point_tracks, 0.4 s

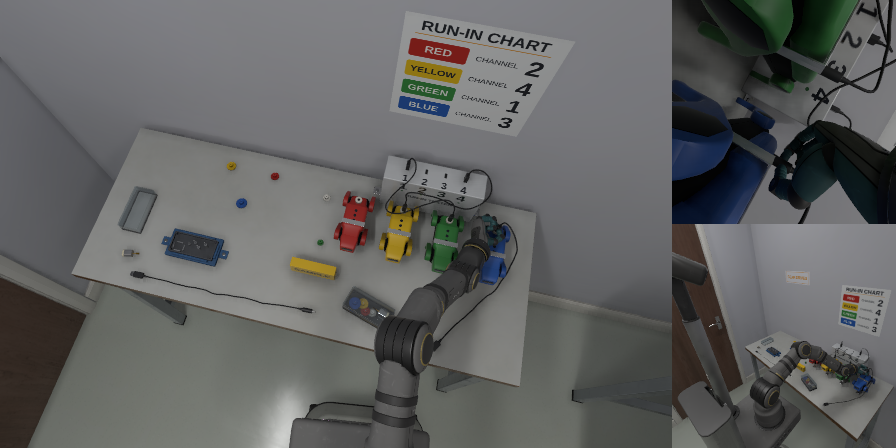R 416 8 1217, 89 -11 45, -28 -90 34, 1, tips 14 29 90, 15 47 92, 5 38 53. Base. Camera 1245, 0 -38 -92
0: (463.0, 231.8, 1.164)
1: (501.2, 230.0, 1.214)
2: (497.9, 222.5, 1.221)
3: (0.014, 0.029, 0.090)
4: (0.015, 0.047, 0.092)
5: (0.005, 0.038, 0.053)
base: (0.000, 0.000, 0.000)

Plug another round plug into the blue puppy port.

0: (462.9, 232.2, 1.166)
1: (500.9, 230.4, 1.216)
2: (497.8, 223.3, 1.223)
3: (0.018, 0.044, 0.082)
4: (0.019, 0.033, 0.083)
